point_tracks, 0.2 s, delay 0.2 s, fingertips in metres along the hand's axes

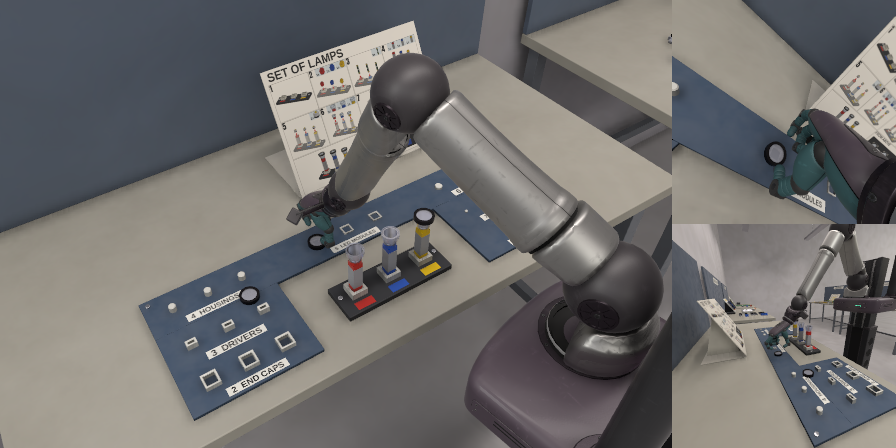R -42 23 1309, 3 71 70, -52 -59 62, 31, tips 15 15 107, 16 79 108, 6 43 74, -10 40 66, -21 39 59. Camera 962, -3 -71 -70
0: (312.2, 191.8, 1.225)
1: (321.6, 241.1, 1.294)
2: (309.5, 226.8, 1.325)
3 thumb: (0.015, 0.015, 0.107)
4 index: (0.016, 0.079, 0.108)
5 middle: (0.006, 0.043, 0.074)
6 ring: (-0.010, 0.040, 0.066)
7 little: (-0.021, 0.039, 0.059)

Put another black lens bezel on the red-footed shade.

0: (313.0, 202.9, 1.246)
1: (321.7, 250.3, 1.316)
2: (310.7, 237.1, 1.345)
3 thumb: (0.016, 0.020, 0.107)
4 index: (0.017, 0.074, 0.108)
5 middle: (0.006, 0.044, 0.074)
7 little: (-0.021, 0.040, 0.059)
